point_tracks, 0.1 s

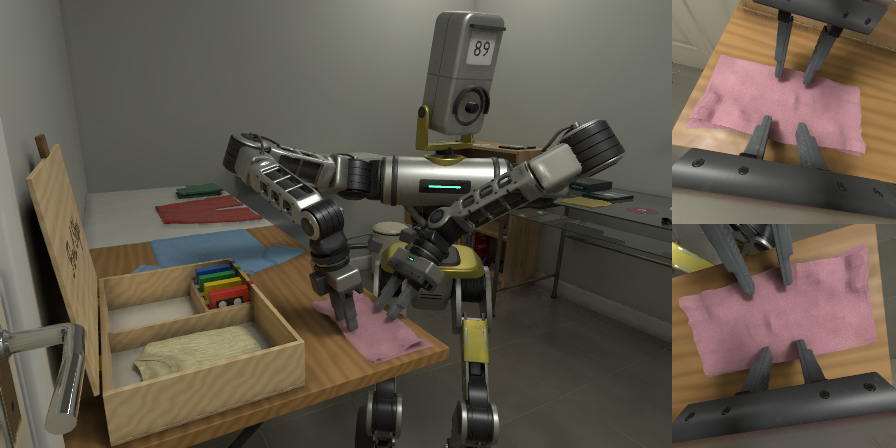R 19 181 839, 21 91 37, 46 24 -85, 35. L 102 168 880, -60 80 -11, -47 -24 85, 35. Base. Camera 423, 1 -96 -27
0: (331.9, 263.0, 0.794)
1: (338.4, 311.7, 0.862)
2: (352.3, 324.0, 0.815)
10: (420.5, 258.8, 0.893)
11: (378.5, 301.5, 0.903)
12: (394.0, 312.5, 0.857)
base: (0.000, 0.000, 0.000)

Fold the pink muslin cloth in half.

0: (331.9, 264.5, 0.796)
1: (338.4, 313.0, 0.864)
2: (352.2, 325.4, 0.817)
10: (420.4, 259.8, 0.894)
11: (378.5, 302.5, 0.905)
12: (394.0, 313.5, 0.858)
base: (0.000, 0.000, 0.001)
